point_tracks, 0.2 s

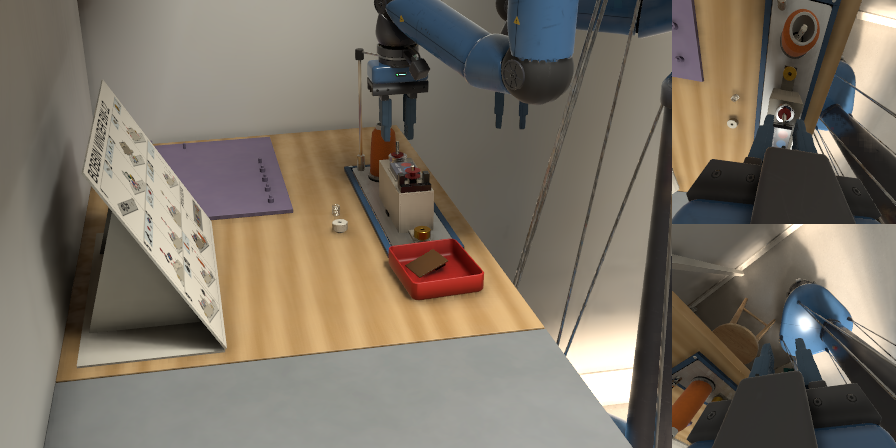R 332 -196 1814, 3 91 41, 98 5 -18, 33. L 105 -158 1635, 2 91 41, 99 -9 14, 29. Base. Camera 1480, -3 -91 -41
0: (512.8, 57.9, 1.765)
1: (495.6, 119.5, 1.818)
2: (523.8, 120.4, 1.809)
10: (396.7, 62.1, 1.585)
11: (410.3, 129.7, 1.638)
12: (382.3, 131.8, 1.631)
base: (0.000, 0.000, 0.000)

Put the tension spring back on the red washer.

0: (512.8, 57.9, 1.765)
1: (495.5, 119.5, 1.819)
2: (523.7, 120.4, 1.809)
10: (391.1, 54.9, 1.578)
11: (405.1, 123.0, 1.631)
12: (376.9, 125.1, 1.625)
